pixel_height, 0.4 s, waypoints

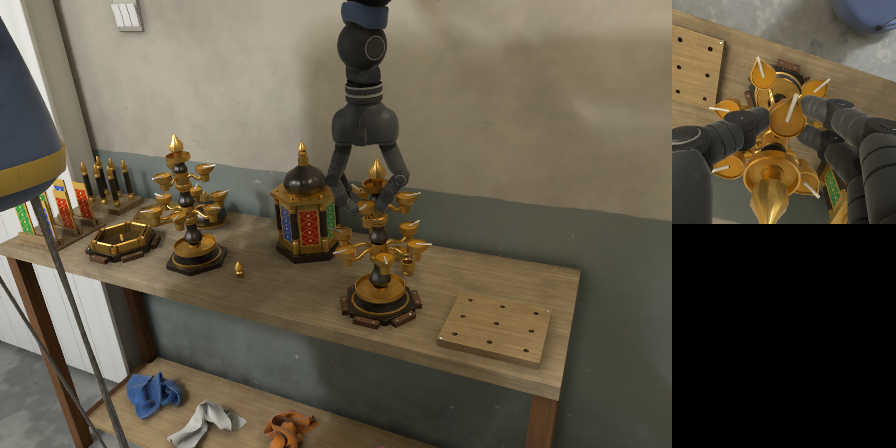R 34 391 886, 0 100 1, -98 0 22, 24, tips 0 -23 176, 15 23 177, -15 24 178. Camera 643, -3 44 90, 100 6 0

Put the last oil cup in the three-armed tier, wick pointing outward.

R367206242500500500486t500518493i500487495m500485495
